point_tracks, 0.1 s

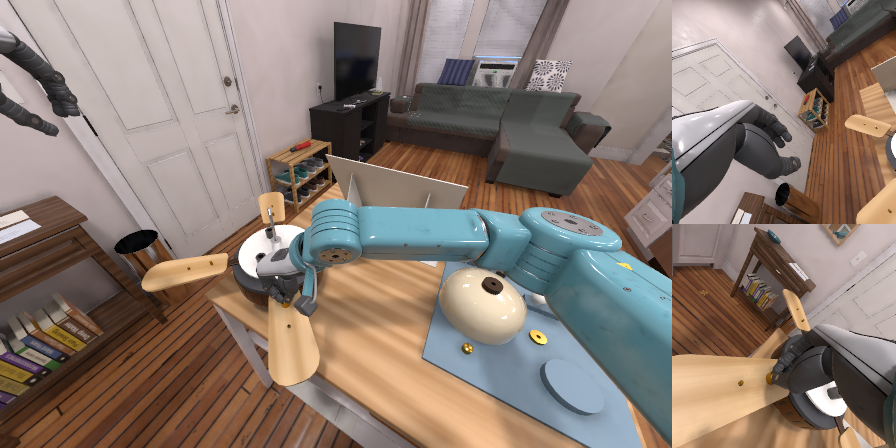R -103 143 442, -1 78 63, -90 -28 33, 0, tips 15 40 124, 21 52 124, 4 56 125. L -388 -149 309, -1 51 86, 5 86 -51, 26, tips 15 -26 124, 21 -68 125, 5 -68 125. Base. Head 0 39. Camera 545, 0 -78 -63
0: (272.6, 253.0, 0.366)
1: (286.9, 297.3, 0.438)
2: (278.5, 293.4, 0.445)
3: (0.015, 0.040, 0.124)
4: (0.021, 0.052, 0.124)
5: (0.004, 0.056, 0.125)
10: (-85.5, -6.0, 0.206)
11: (43.2, 125.7, 0.297)
12: (63.3, 105.1, 0.321)
13: (0.015, -0.026, 0.124)
14: (0.021, -0.068, 0.125)
15: (0.005, -0.068, 0.125)
base: (0.000, 0.000, 0.000)
head: (0.000, 0.681)

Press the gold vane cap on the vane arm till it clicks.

0: (274.1, 258.1, 0.375)
1: (288.9, 301.1, 0.446)
2: (279.5, 296.7, 0.453)
3: (0.015, 0.038, 0.125)
4: (0.021, 0.057, 0.126)
10: (-84.4, -5.5, 0.207)
11: (43.7, 125.7, 0.298)
12: (63.6, 105.3, 0.321)
15: (0.005, -0.067, 0.125)
head: (-0.001, 0.682)
